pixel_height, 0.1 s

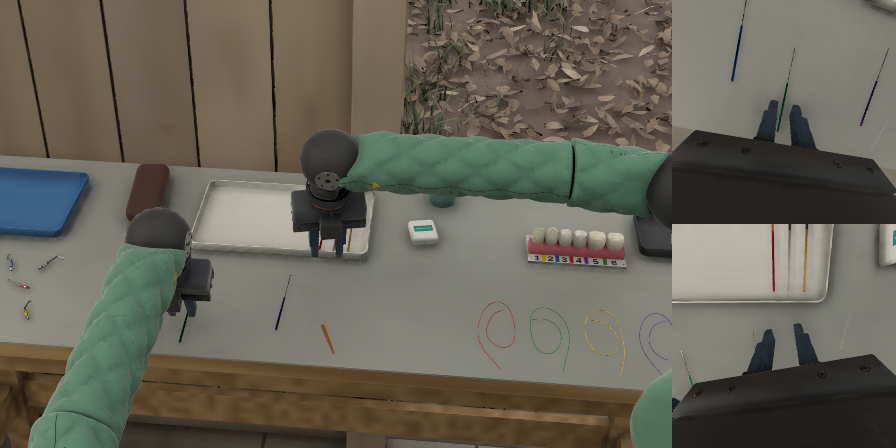R -11 1011 1307, -3 97 26, 99 0 12, 28. L -228 1030 1183, 2 92 40, 100 0 -7, 18. Camera 1069, 0 59 80, 100 0 0

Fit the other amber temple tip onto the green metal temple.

R325269057498493500500 L181307037
